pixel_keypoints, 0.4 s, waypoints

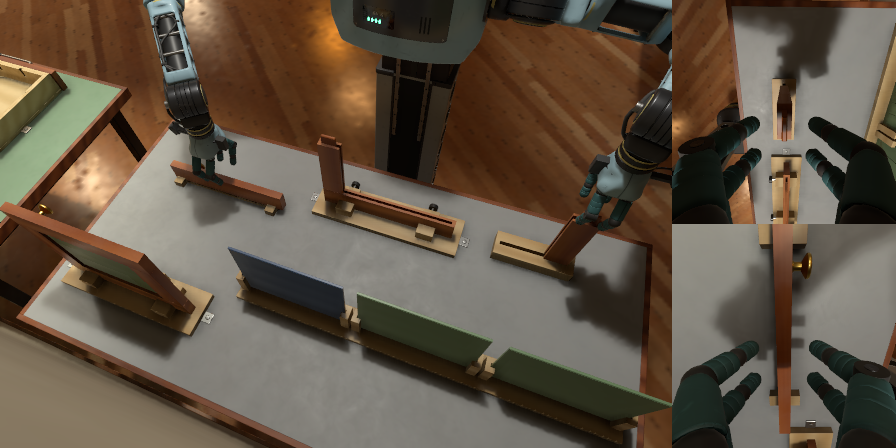R -284 -135 1051, 6 52 85, 38 -80 46, 48, tips 19 -32 131, 19 32 131, -19 32 131, -19 -32 131. L 467 -29 778, 5 52 85, -37 80 -46, 46, tips 19 31 131, 19 -31 131, -19 -32 131, -19 31 131. Base. Camera 910, -6 -52 -85

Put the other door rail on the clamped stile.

R368365500375434498391399502t500500500i500499501m500499501r500501501 L784422522750500523753465516t500495500i500505500m500505500r500495500
